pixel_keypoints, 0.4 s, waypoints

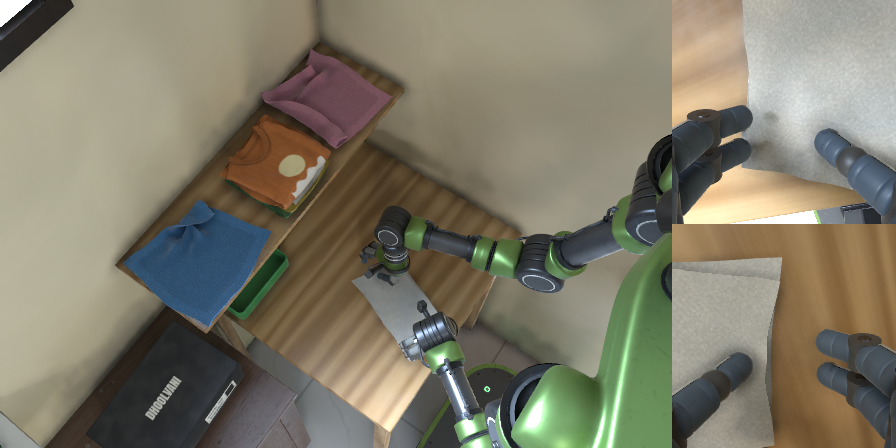R 102 111 1794, -32 21 92, -58 -81 -1, 40, tips 0 -29 146, 12 28 147, -12 28 147. L 203 298 1702, -31 38 87, 86 -29 43, 39, tips 0 28 146, 12 -28 147, -12 -28 146. Base. Camera 2493, -4 -44 -90

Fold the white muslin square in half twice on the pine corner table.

R554561497541591495523565491t500500499i500501500m500501500 L612652503601665503584688499t500504501i500499500m500500500 B501500500
